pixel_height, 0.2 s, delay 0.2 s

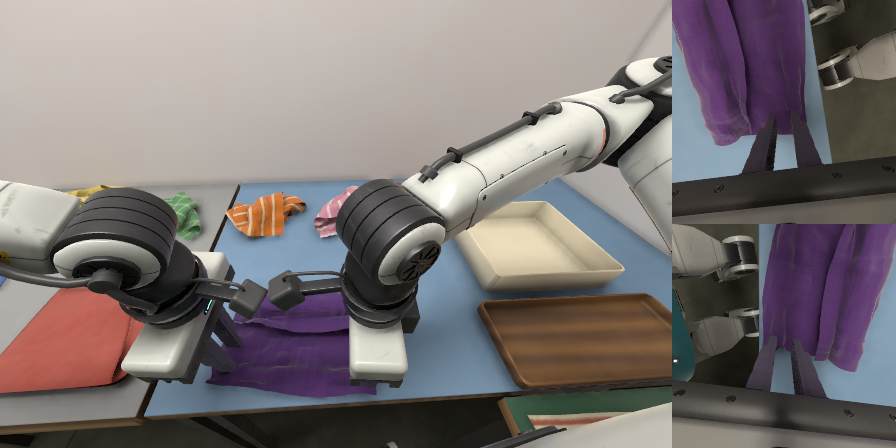R 38 382 132, 0 100 1, 4 -1 100, 22. L -161 390 142, 0 100 5, -3 5 -100, 22. Base. Head -15 42. Camera 427, 0 67 74, 100 0 0

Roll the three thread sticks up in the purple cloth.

R360366039499500500500 L224360039495501500500 B500500500 E500500
